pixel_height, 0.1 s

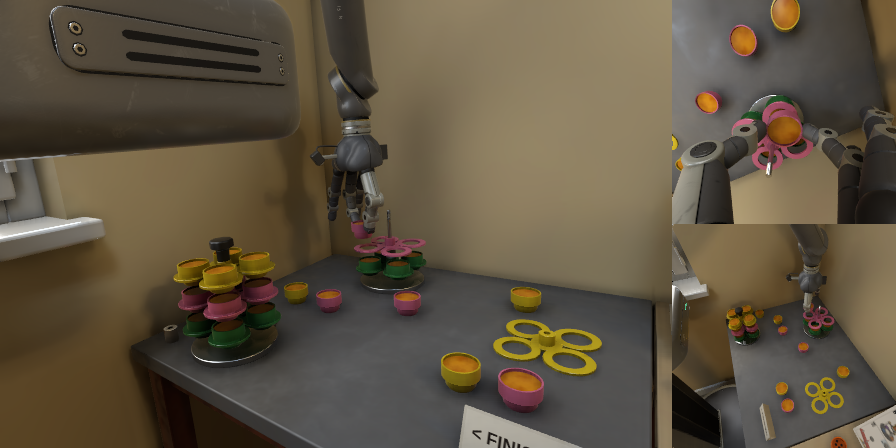R 42 177 827, 0 100 0, -36 0 93, 43, tips 0 -34 175, 30 102 173, 0 32 178, -30 99 175. Camera 324, -2 22 98, 100 8 0

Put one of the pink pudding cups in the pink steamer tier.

R366224136500498500485t500509498i500497501m500485496r500500500
